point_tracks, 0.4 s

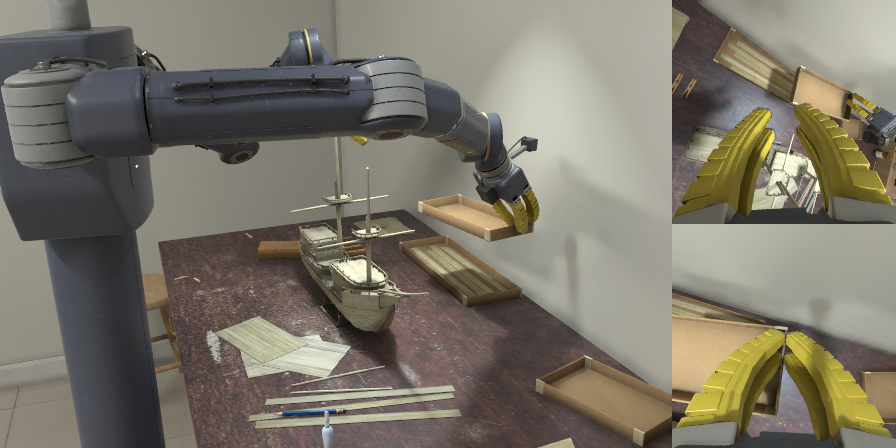R 373 -2 1428, 49 65 59, 49 35 -80, 0. L 86 -202 1610, 64 73 25, 63 -31 -71, 27. Camera 666, -4 -95 -31
0: (501.2, 180.9, 1.358)
1: (519.1, 220.2, 1.436)
2: (526.2, 223.7, 1.420)
10: (339.3, 91.6, 1.580)
11: (380.5, 128.8, 1.593)
12: (366.5, 137.2, 1.627)

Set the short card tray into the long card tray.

0: (498.1, 153.1, 1.393)
1: (511.7, 191.8, 1.478)
2: (519.3, 194.8, 1.463)
10: (369.1, 95.0, 1.577)
11: (407.6, 131.2, 1.616)
12: (393.0, 134.4, 1.651)
